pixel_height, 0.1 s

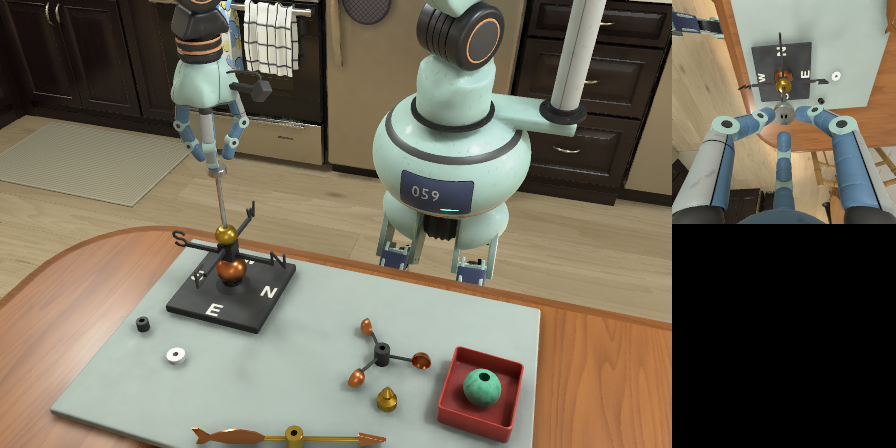R -184 433 774, -1 100 -1, -80 -1 -60, 28, tips 0 -20 148, 20 12 148, -20 11 148. Base. Camera 720, 0 59 81, 100 1 0

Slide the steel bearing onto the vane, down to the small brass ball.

R213153287500500500490t500504498i494496499m505497499
